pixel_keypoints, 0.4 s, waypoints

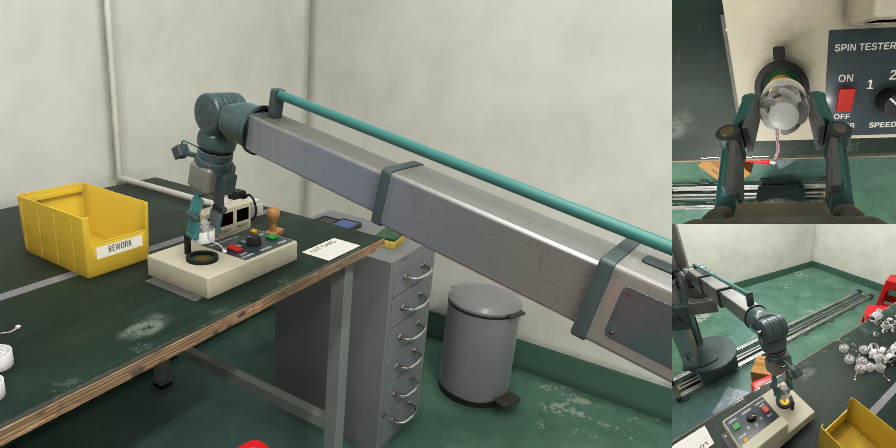R -250 7 1095, -23 88 42, 57 -23 79, 42. Base. Camera 473, 5 -95 -31

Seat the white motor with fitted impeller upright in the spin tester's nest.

R375446509356536511377524507 B500500500
